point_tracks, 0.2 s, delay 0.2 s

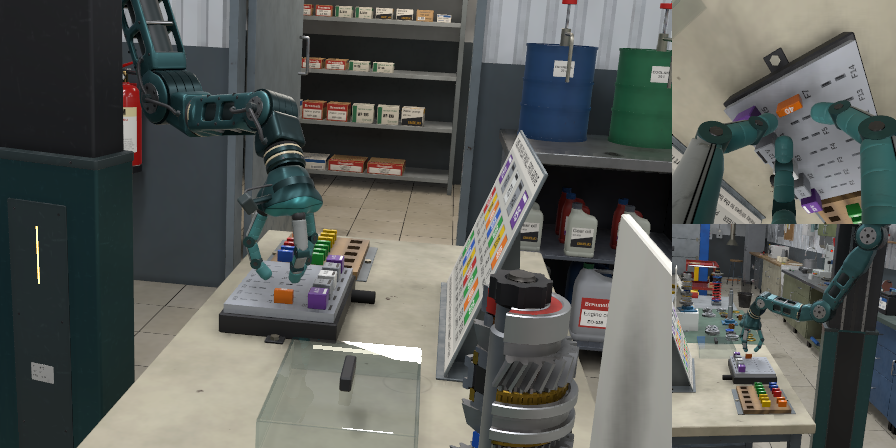R -69 70 1272, 1 97 24, -39 -21 90, 30, tips 0 -16 152, 32 19 153, -14 8 153. Base. Camera 480, 5 -97 -25
0: (287.8, 191.8, 1.244)
1: (295.5, 273.7, 1.250)
2: (284.3, 265.1, 1.295)
3: (0.000, -0.016, 0.152)
4: (0.032, 0.019, 0.153)
5: (-0.014, 0.008, 0.153)
base: (0.000, 0.000, 0.000)

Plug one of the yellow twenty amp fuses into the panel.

0: (300.1, 173.7, 1.327)
1: (306.3, 250.6, 1.333)
2: (295.5, 243.1, 1.377)
3: (0.000, -0.016, 0.153)
